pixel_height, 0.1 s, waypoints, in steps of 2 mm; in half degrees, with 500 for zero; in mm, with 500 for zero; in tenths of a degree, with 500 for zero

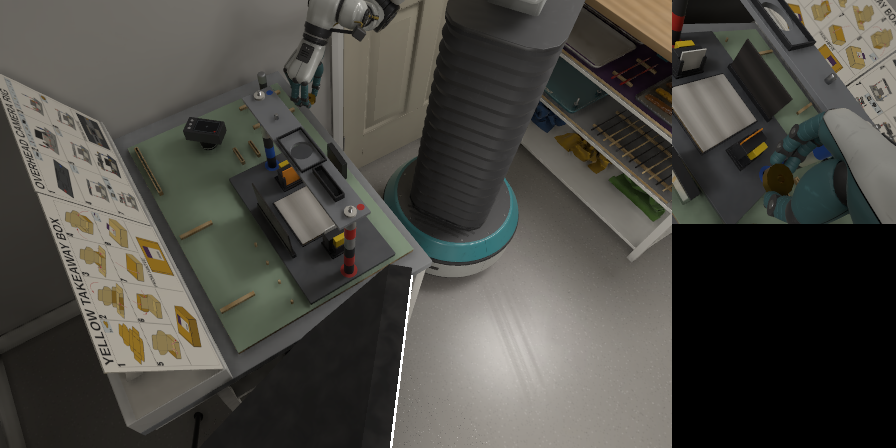R -74 905 927, 0 100 0, -55 0 -84, 24, tips 14 26 124, 24 64 125, 6 65 125, -10 43 56, -22 42 51. Base. Camera 1948, -1 85 53, 100 1 0

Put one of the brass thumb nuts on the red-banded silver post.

R309089554500497500485t502515496i498491497m500495498r500500500l500500500 B500500500
